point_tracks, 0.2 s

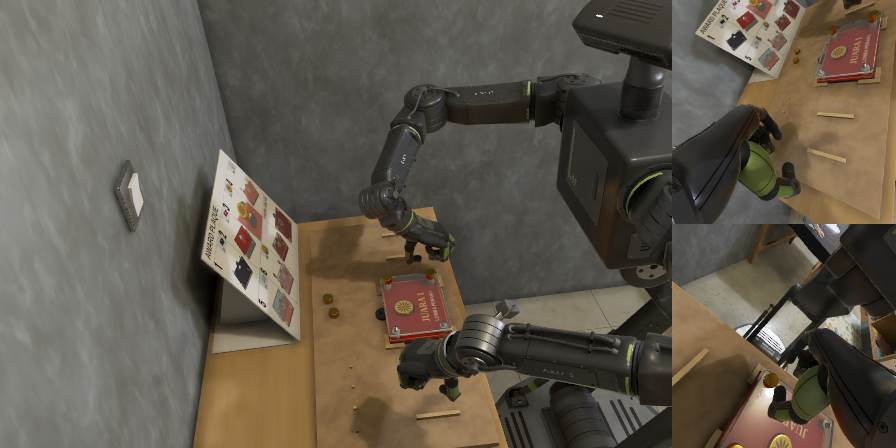R 207 82 1376, 11 80 59, 98 -18 6, 21, tips 17 22 106, 17 72 108, 7 43 74, -10 41 65, -21 39 59. L 160 274 1053, 11 79 61, 72 35 -59, 21, tips 17 -21 107, 17 -72 108, 6 -44 74, -10 -40 67, -22 -39 60. Base. Camera 992, -11 -80 -59
0: (427.6, 216.4, 1.305)
1: (419.9, 262.0, 1.375)
2: (437.8, 258.7, 1.377)
3: (0.017, 0.022, 0.106)
4: (0.017, 0.072, 0.108)
5: (0.007, 0.043, 0.074)
6: (-0.010, 0.041, 0.065)
7: (-0.021, 0.039, 0.059)
10: (427.9, 337.3, 0.980)
11: (439.6, 391.6, 1.040)
12: (419.7, 379.2, 1.065)
13: (0.017, -0.021, 0.107)
14: (0.017, -0.072, 0.108)
15: (0.006, -0.044, 0.074)
16: (-0.010, -0.040, 0.067)
17: (-0.022, -0.039, 0.060)
base: (0.000, 0.000, 0.000)

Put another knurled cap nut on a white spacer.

0: (425.6, 202.5, 1.298)
1: (418.5, 250.5, 1.362)
2: (434.2, 244.0, 1.375)
4: (0.016, 0.072, 0.108)
5: (0.007, 0.044, 0.073)
6: (-0.010, 0.041, 0.066)
7: (-0.021, 0.039, 0.060)
10: (427.9, 337.4, 0.980)
11: (439.7, 391.8, 1.040)
12: (419.6, 379.3, 1.065)
17: (-0.021, -0.039, 0.060)
